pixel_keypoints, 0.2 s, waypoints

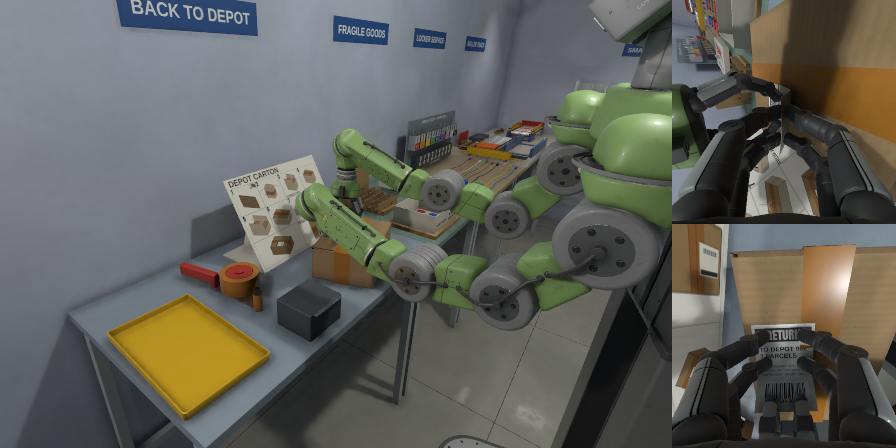R 27 -5 1200, -3 91 41, 95 15 -27, 30, tips 18 -23 146, 18 23 147, -18 23 146, -18 -23 146. L 8 6 1135, 23 23 95, -20 96 -18, 0, tips 19 6 147, 18 -7 147, -18 -7 146, -18 6 146. Base. Camera 614, 3 -91 -41

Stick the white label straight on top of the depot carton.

R509446503499497504517501502t500500500i500500500m500501501r500499500 L492486499500507498502494500t500502500i500498500m500498500r500502500
